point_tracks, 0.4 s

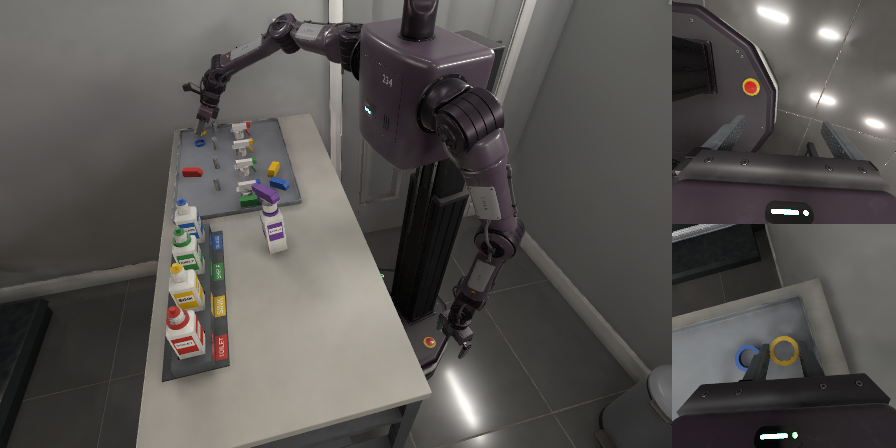R -543 -377 1468, -48 66 58, -7 -69 72, 40. L 398 405 1283, 1 72 70, 43 62 -65, 110. Base. Camera 1625, 0 -72 -69
0: (207.2, 102.7, 1.399)
1: (197.3, 132.1, 1.446)
2: (200.2, 124.6, 1.490)
10: (456.8, 321.1, 1.199)
11: (461.6, 355.5, 1.240)
12: (437.9, 324.5, 1.325)
base: (0.000, 0.000, 0.000)

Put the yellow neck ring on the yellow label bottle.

0: (203.3, 95.6, 1.307)
1: (193.3, 126.7, 1.357)
2: (195.7, 120.0, 1.394)
10: (456.9, 321.1, 1.199)
11: (461.7, 355.5, 1.240)
12: (438.0, 324.5, 1.325)
